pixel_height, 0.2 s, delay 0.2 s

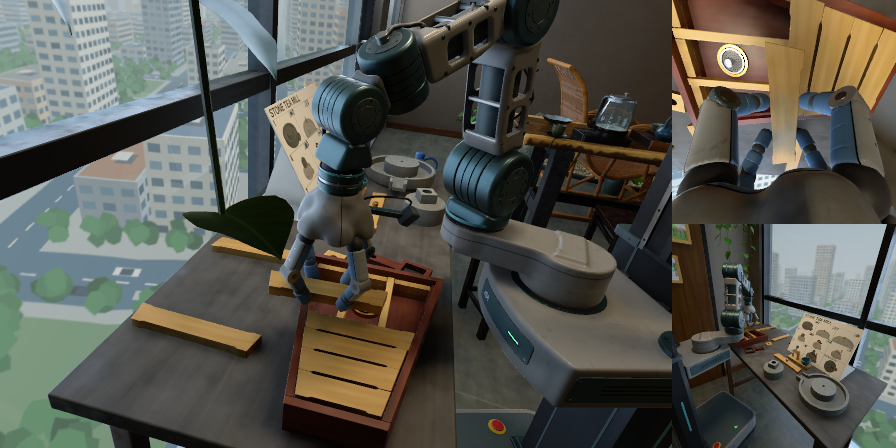R 23 369 508, -1 100 0, -80 -1 -60, 57, tips 0 -37 157, 39 0 157, 0 38 157, -37 0 157. Base. Camera 482, 5 46 89, 100 -10 0

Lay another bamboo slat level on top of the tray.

R367284095500497499485t500507498i487500496m500488496r512500496 B500500500
